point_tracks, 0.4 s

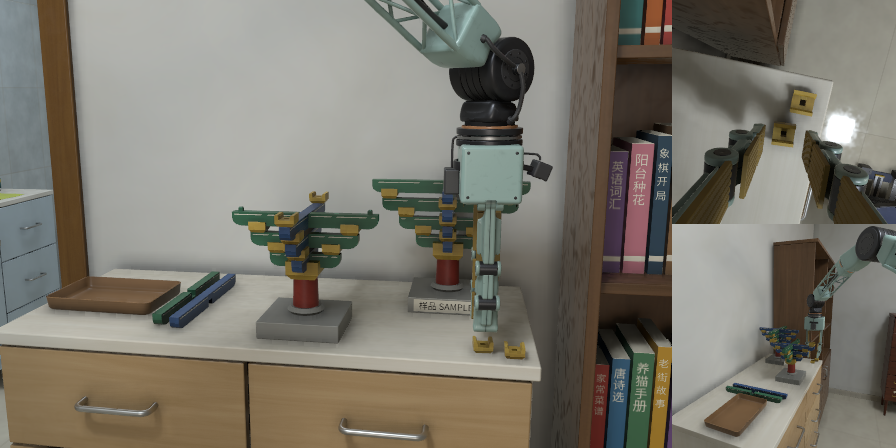R 215 123 997, 1 98 19, -13 19 -97, 45. Camera 378, -1 -98 -19
0: (485.5, 226.7, 0.974)
1: (481.2, 300.9, 1.029)
2: (485.0, 314.8, 0.966)

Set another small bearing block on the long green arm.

0: (485.4, 249.8, 0.981)
1: (480.5, 322.2, 1.036)
2: (484.2, 337.4, 0.973)
